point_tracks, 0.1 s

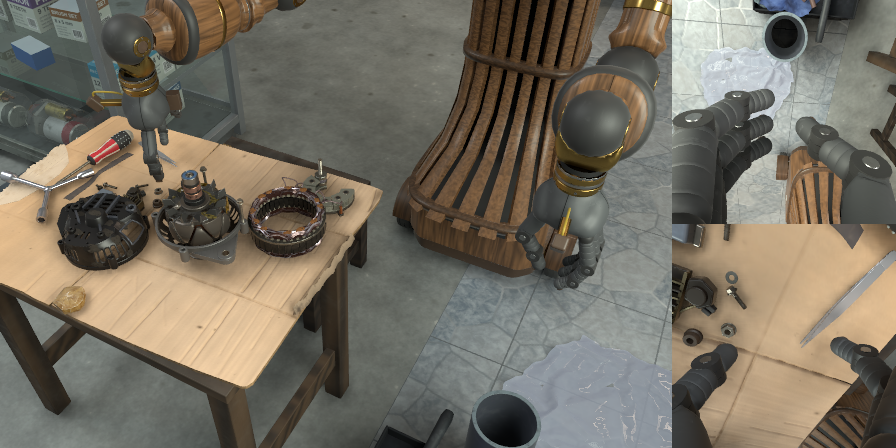R -313 -124 1172, 2 68 74, -7 -73 67, 77, tips 0 -48 145, 23 100 131, 0 46 146, -23 103 129. L 301 56 910, 2 73 68, -88 -31 37, 18, tips 0 19 145, 23 -17 146, 0 -17 146, -23 -17 146. Camera 1242, -2 -73 -68
0: (144.0, 98.8, 1.083)
1: (156.9, 172.1, 1.139)
2: (162.6, 136.1, 1.204)
3: (0.000, -0.048, 0.145)
4: (0.023, 0.100, 0.131)
5: (0.000, 0.046, 0.146)
6: (-0.023, 0.103, 0.129)
10: (571.5, 197.6, 0.829)
11: (538.7, 258.9, 0.917)
12: (565.9, 268.1, 0.904)
13: (0.000, 0.019, 0.145)
14: (0.023, -0.017, 0.146)
15: (0.000, -0.017, 0.146)
16: (-0.023, -0.017, 0.146)

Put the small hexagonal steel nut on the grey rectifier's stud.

0: (142.8, 100.4, 1.079)
1: (158.3, 170.8, 1.139)
2: (158.8, 141.1, 1.194)
3: (0.000, -0.043, 0.143)
4: (0.023, 0.103, 0.129)
5: (0.000, 0.034, 0.133)
10: (571.6, 197.7, 0.829)
11: (538.6, 259.0, 0.917)
12: (566.0, 268.3, 0.904)
13: (0.000, 0.020, 0.145)
